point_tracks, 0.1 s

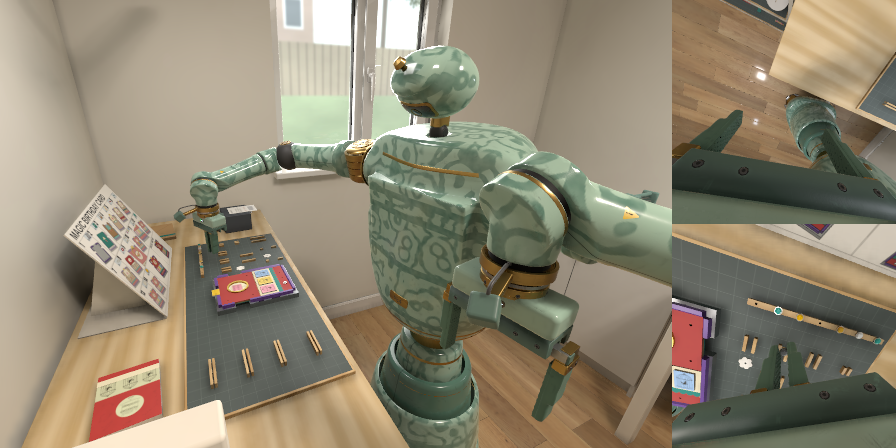R -400 80 1052, -2 92 38, -80 -24 54, 11. L 183 171 384, 0 92 39, -55 -33 76, 110. Base. Camera 555, 1 -92 -39
0: (207.3, 213.3, 1.006)
1: (215.0, 249.1, 1.044)
2: (209.3, 246.4, 1.061)
10: (511.1, 281.4, 0.337)
11: (444.6, 334.6, 0.434)
12: (546.8, 409.2, 0.335)
base: (0.000, 0.000, 0.000)

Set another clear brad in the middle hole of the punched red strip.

0: (220.7, 216.2, 0.989)
1: (228.1, 252.4, 1.027)
2: (222.6, 249.9, 1.042)
10: (511.1, 281.7, 0.337)
11: (444.5, 334.9, 0.434)
12: (546.8, 409.6, 0.334)
